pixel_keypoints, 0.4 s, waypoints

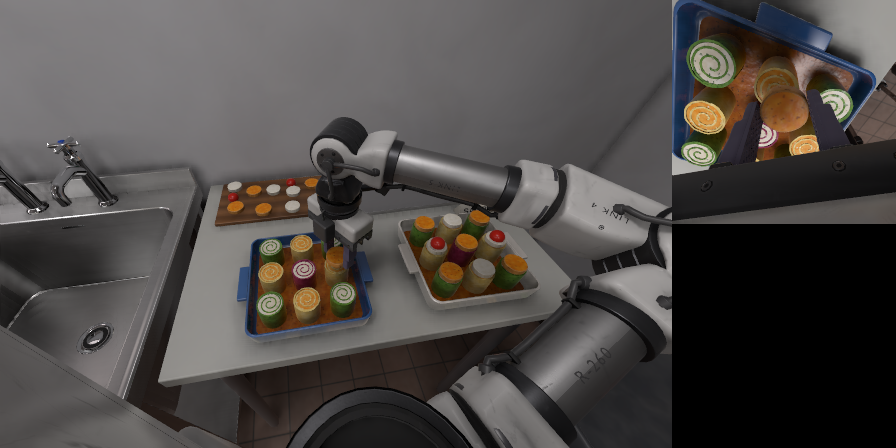R 5 57 511, 0 70 71, 69 52 -51, 44. Base. Head 22 45. Camera 510, 0 -71 -71

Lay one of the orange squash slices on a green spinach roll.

R509518415495571427518601428 B500500500
